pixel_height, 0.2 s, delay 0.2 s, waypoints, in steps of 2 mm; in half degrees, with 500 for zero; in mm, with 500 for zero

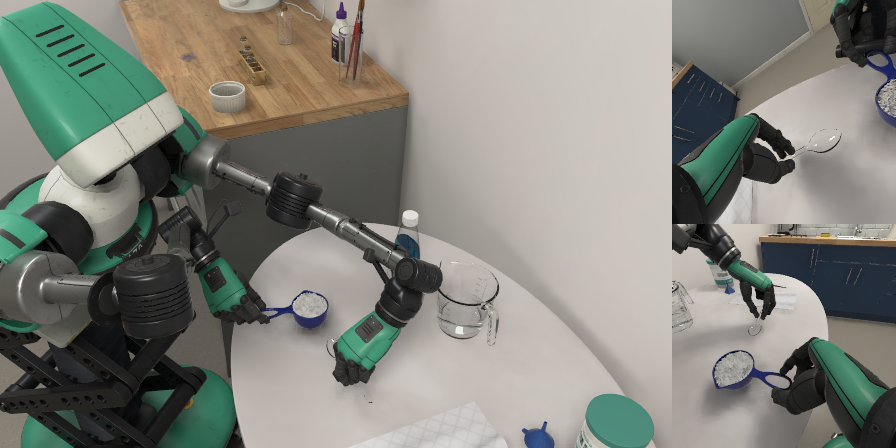R -131 884 875, 54 82 17, 28 1 -96, 12, tips 15 28 124, 15 65 125, 7 44 67, -10 41 60, -21 40 54. L 39 894 739, -3 100 4, 83 0 55, 4, tips 15 -35 125, 24 -53 126, 7 -56 126, -10 -41 59, -22 -40 54. Camera 1687, 1 61 79, 100 -1 0

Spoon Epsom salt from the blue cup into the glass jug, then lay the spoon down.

R261311402500500499488t500504499i500496499m500500500r500500501l500500500 L353359406488499491496t501491497i499503498m499503499r500500500l501500501
